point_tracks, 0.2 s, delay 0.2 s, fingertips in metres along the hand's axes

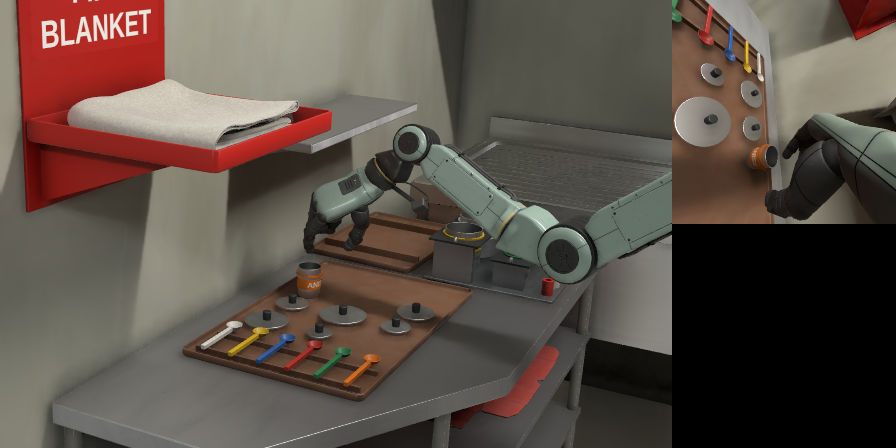R -11 39 1922, -20 70 69, -95 5 -32, 36, tips 20 18 148, 20 94 150, 8 53 89, -14 49 80. Base. Camera 716, 5 -95 -30
0: (341.7, 198.4, 1.839)
1: (343.0, 242.9, 1.931)
2: (315.0, 244.6, 1.913)
3 thumb: (0.020, 0.018, 0.148)
4 index: (0.020, 0.094, 0.150)
5 middle: (0.008, 0.053, 0.089)
6 ring: (-0.014, 0.049, 0.080)
base: (0.000, 0.000, 0.000)

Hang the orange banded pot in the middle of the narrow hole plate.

0: (320.8, 205.8, 1.831)
1: (322.7, 250.4, 1.922)
2: (294.4, 252.0, 1.904)
